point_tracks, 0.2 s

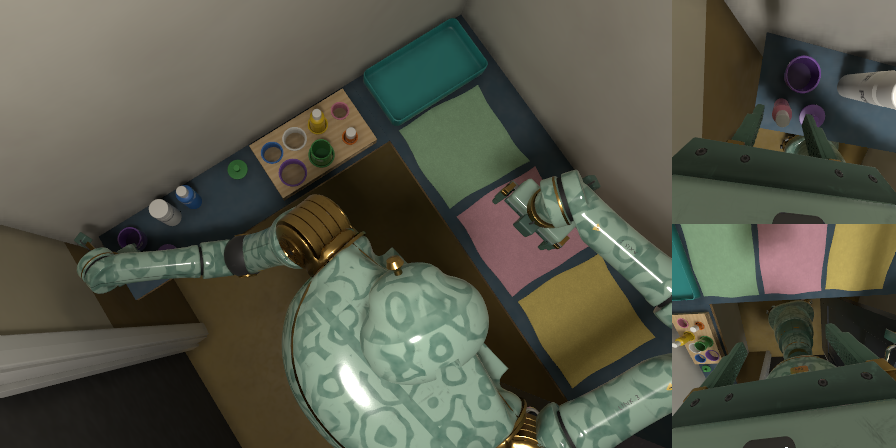R 350 -5 1077, -1 16 99, 68 72 -11, 110. L -499 91 1361, -12 -2 99, 84 -53 9, 54. Base. Camera 1472, 1 -16 -99
0: (544.2, 208.7, 0.958)
1: (496.0, 195.6, 1.084)
2: (545.6, 245.3, 1.070)
10: (112.3, 265.6, 1.242)
11: (139.3, 252.8, 1.364)
12: (112.0, 269.4, 1.357)
base: (0.000, 0.000, 0.000)

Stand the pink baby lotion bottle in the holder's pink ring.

0: (544.2, 208.9, 0.958)
1: (496.1, 195.8, 1.084)
2: (545.6, 245.5, 1.069)
10: (116.2, 267.2, 1.264)
11: (142.3, 254.5, 1.386)
12: (115.5, 270.9, 1.379)
